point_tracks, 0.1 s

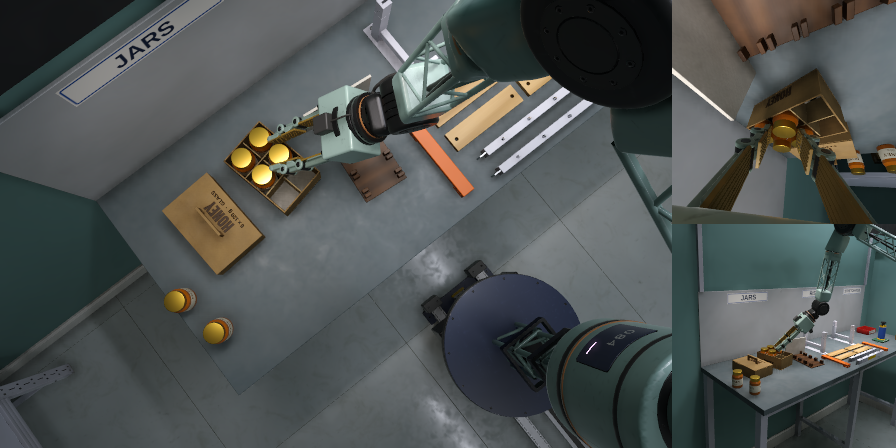R -117 -153 1018, -70 13 70, 8 99 -10, 50. Camera 1104, 0 -10 -99
0: (318.1, 136.8, 0.934)
1: (279.0, 135.3, 1.022)
2: (281.3, 167.2, 1.015)

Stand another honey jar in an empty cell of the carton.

0: (317.2, 135.1, 0.912)
1: (277.1, 130.8, 1.000)
2: (279.8, 169.1, 0.992)
